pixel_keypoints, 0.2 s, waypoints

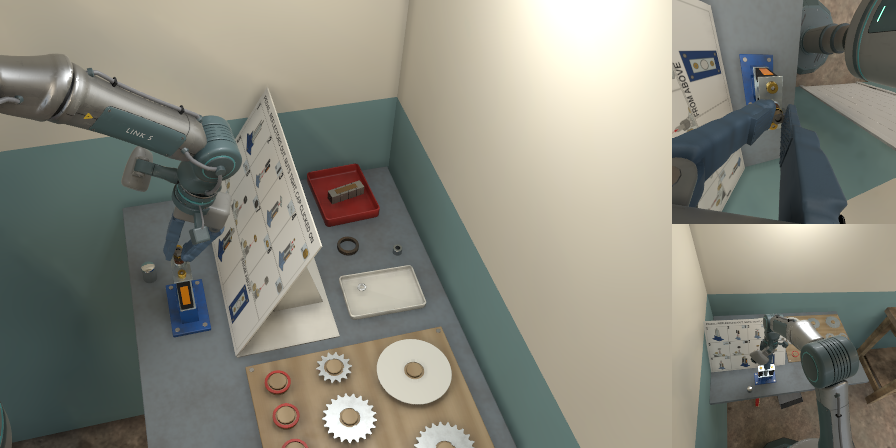R -277 45 1275, -38 63 68, -93 -26 -27, 13. Base. Camera 1145, 4 -68 -73

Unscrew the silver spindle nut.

R355466503346539500330536499 B500500500
